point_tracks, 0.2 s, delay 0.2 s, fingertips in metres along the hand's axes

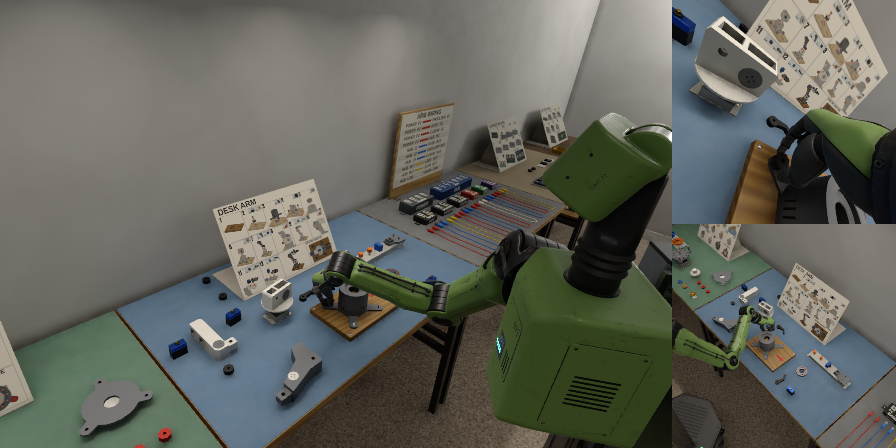R -31 233 1243, 12 82 55, -52 -43 74, 8, tips 8 32 124, 21 64 126, 6 45 70, -10 42 62. Base. Camera 826, 6 -88 -46
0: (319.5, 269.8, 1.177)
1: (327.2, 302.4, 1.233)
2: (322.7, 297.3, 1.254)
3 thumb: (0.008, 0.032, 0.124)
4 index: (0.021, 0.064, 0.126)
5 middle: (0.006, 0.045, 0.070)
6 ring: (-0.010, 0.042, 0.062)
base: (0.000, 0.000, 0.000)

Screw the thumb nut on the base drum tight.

0: (319.6, 269.6, 1.177)
1: (327.4, 302.4, 1.233)
2: (322.7, 297.1, 1.254)
3 thumb: (0.015, 0.028, 0.124)
4 index: (0.015, 0.067, 0.125)
6 ring: (-0.010, 0.042, 0.061)
